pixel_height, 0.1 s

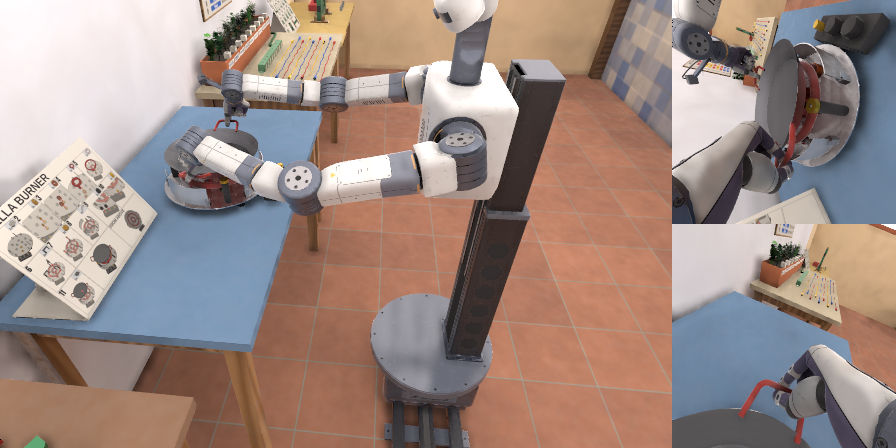R -388 675 1424, -31 95 4, 11 0 99, 0, tips 17 39 124, 17 50 125, 6 46 63, -10 43 56, -22 41 51. L -433 676 1056, -55 84 6, -11 0 -99, 0, tips 15 -42 123, 17 -51 125, 6 -45 63, -10 -43 56, -22 -42 51. Base. Camera 819, 0 63 78, 100 1 0

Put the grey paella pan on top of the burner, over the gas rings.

R228121144t503519493i503482491m500499501r500500500l500500500 L189177143500500500501t502482493i504519491m500500500r500500500l500500500 B500500500
